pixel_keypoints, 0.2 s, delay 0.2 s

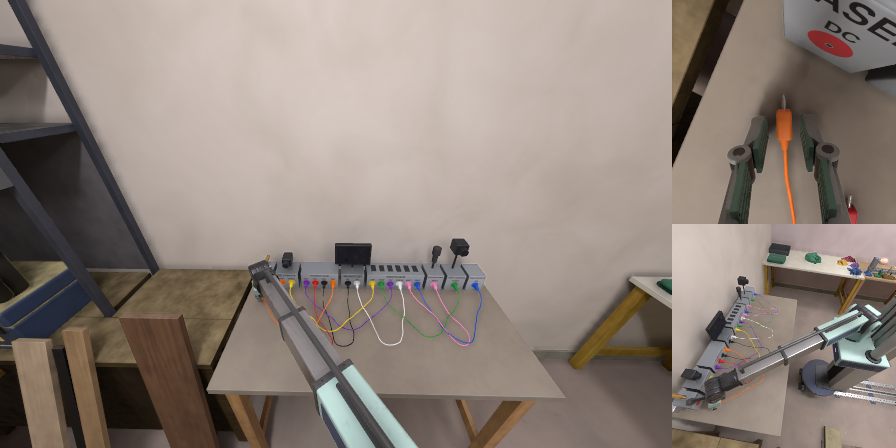R -333 336 1074, -16 67 72, 88 -24 41, 30. Base. Camera 1691, 0 -86 -50

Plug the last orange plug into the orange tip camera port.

R425588499425608505430606494 B500500500
